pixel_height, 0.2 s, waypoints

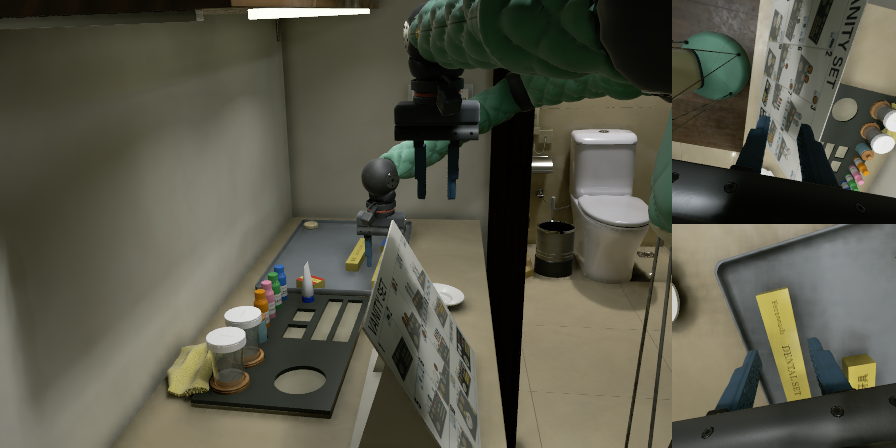R 87 570 1448, 0 100 0, -98 0 20, 49. L 131 239 873, 1 100 0, -98 1 20, 30. Base. Camera 620, -1 31 95, 100 4 0

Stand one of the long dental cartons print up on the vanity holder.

R380263043501500500497 L435189382 B500500500
